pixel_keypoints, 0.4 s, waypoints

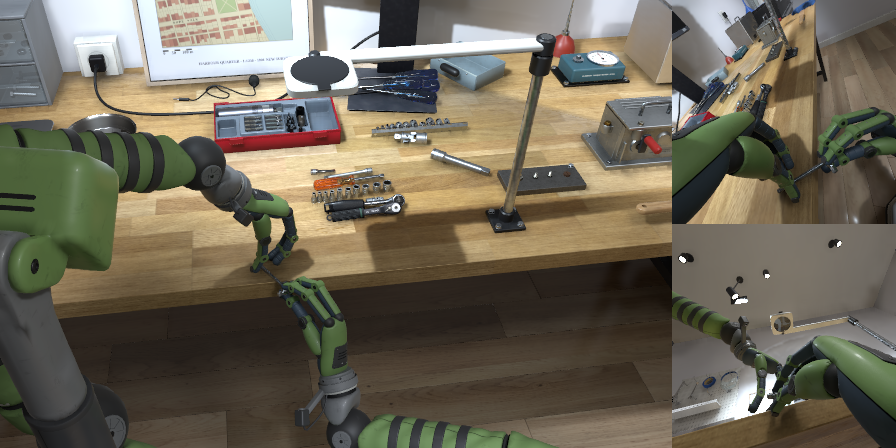R -79 116 1124, -63 -67 39, 45 -72 -52, 6, tips 15 31 147, 24 54 145, 6 50 143. L -118 61 1145, -7 78 62, -78 34 -52, 23, tips 15 -19 147, 23 -57 143, 6 -57 144. Camera 1628, 0 -75 -66

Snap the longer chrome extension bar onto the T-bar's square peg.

R497678495450604493454592496t503509500i498490496m500500501 L426409529421502528435486529t500495500i500500500m500500500
